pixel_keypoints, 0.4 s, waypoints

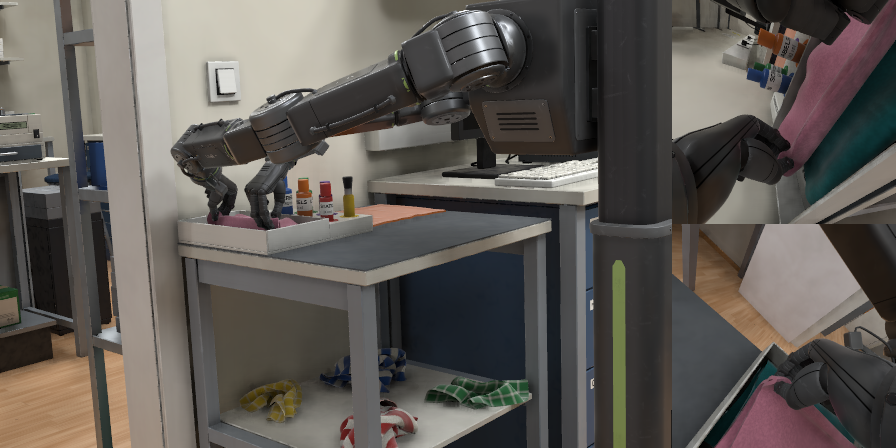R -120 -1 1640, 11 97 21, -68 23 -70, 0, tips 14 38 102, 20 49 104, 6 49 104, -8 36 47, -18 35 43. L -243 -15 1756, -29 82 50, -59 26 -76, 0, tips 13 -38 102, 20 -49 105, 5 -47 104, -9 -36 47, -18 -35 43. Base. Camera 1095, -5 -99 -15

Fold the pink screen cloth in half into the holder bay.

R425413498437505497429508497t505532477i497481491m498480489r500499500l501499500 L391421499373498497380495497t506467476i496521489m499519489r500501501l500501501 B501501500
